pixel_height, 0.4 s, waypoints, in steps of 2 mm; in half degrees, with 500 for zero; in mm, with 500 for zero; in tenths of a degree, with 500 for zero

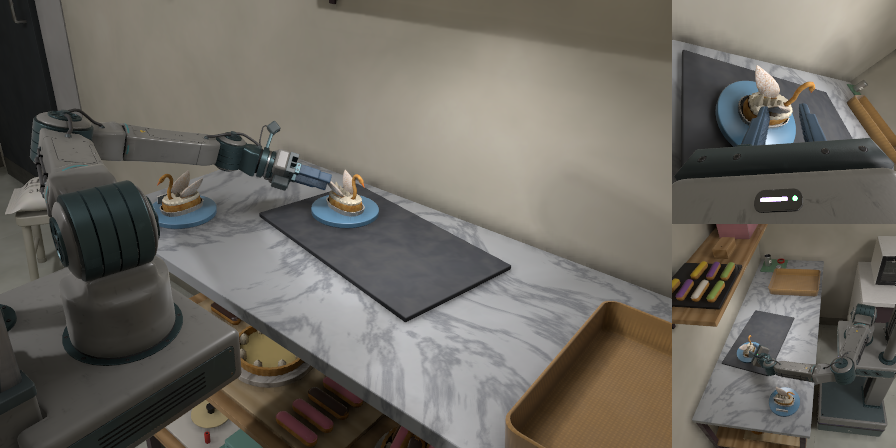R -16 538 1211, 95 30 0, 21 -66 -72, 39. Base. Camera 1454, 1 47 88, 100 -2 0

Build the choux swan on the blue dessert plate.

R297155488499500500500 B500500500
